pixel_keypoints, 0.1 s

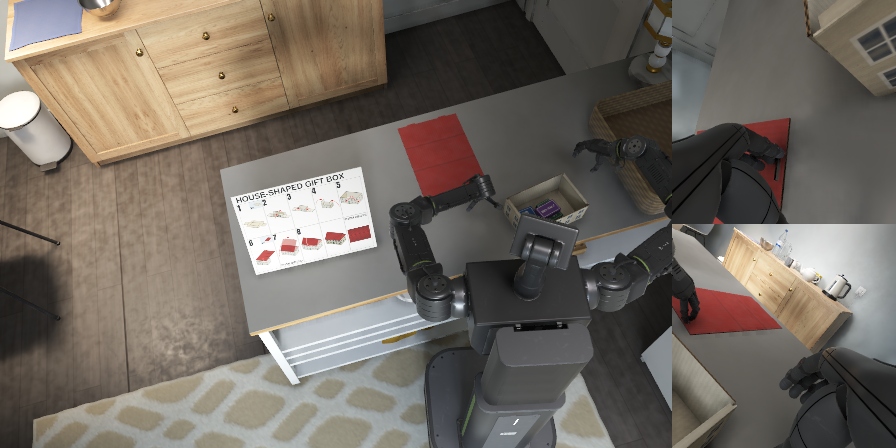R 799 -200 1901, -13 48 87, -63 -72 30, 60, tips 13 3 105, 18 76 105, 4 76 105, -10 76 103, -23 77 91. L 473 -84 2030, -20 51 84, -47 70 -54, 81, tips 12 11 103, 17 -88 105, 3 -91 105, -10 -90 102, -23 -87 86. Base. Camera 2518, -12 -50 -86

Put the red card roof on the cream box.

R765373500756420499735391501t500499500i500501500m500500500r500500500l501500500 L651433501632478500642448501t500500501i501497498m501500500l500499499 B500500500
